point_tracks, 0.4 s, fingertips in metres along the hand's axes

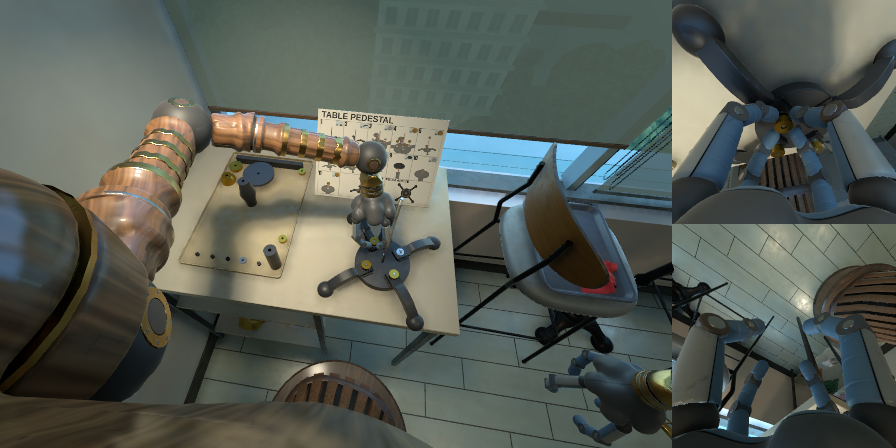R 558 394 659, 0 55 84, -95 -26 17, 80, tips 0 -50 179, 50 0 179, 0 50 179, -50 0 179. L 120 49 890, 12 75 65, 86 -40 30, 31, tips 0 25 179, 24 0 177, -2 -25 178, -26 0 179. Base. Camera 1702, 0 -55 -84
0: (620.9, 391.3, 0.559)
1: (601.3, 402.1, 0.650)
2: (554.0, 386.4, 0.667)
3 thumb: (0.000, -0.050, 0.179)
4 index: (0.050, 0.000, 0.179)
5 middle: (0.000, 0.050, 0.179)
6 ring: (-0.050, 0.000, 0.179)
10: (372.2, 208.5, 0.812)
11: (380.3, 235.3, 0.898)
12: (366.9, 242.2, 0.882)
13 thumb: (0.000, 0.025, 0.179)
14 index: (0.024, 0.000, 0.177)
15 middle: (-0.002, -0.025, 0.178)
16 ring: (-0.026, 0.000, 0.179)
base: (0.000, 0.000, 0.000)

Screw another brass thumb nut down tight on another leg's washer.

0: (620.7, 391.2, 0.559)
1: (601.2, 402.1, 0.650)
2: (553.9, 386.4, 0.668)
10: (371.9, 205.9, 0.805)
11: (375.9, 231.2, 0.900)
12: (371.0, 242.3, 0.866)
14 index: (0.025, 0.000, 0.178)
15 middle: (-0.001, -0.025, 0.179)
16 ring: (-0.025, 0.000, 0.179)
